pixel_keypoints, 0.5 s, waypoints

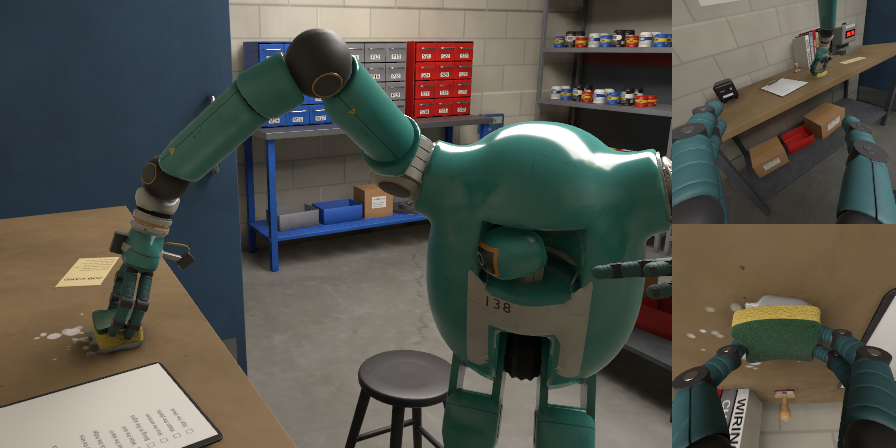R -342 148 982, -34 94 8, 45 24 -86, 73, tips 0 -50 145, 12 41 147, -12 40 147. L 343 60 728, -99 13 3, 4 2 100, 126, tips 0 75 145, 12 -74 147, -12 -74 147. Camera 446, -1 -96 -27

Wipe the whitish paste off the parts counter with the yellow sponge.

R291559474264652469271683479t500504500i500497500m500498500 L877556500
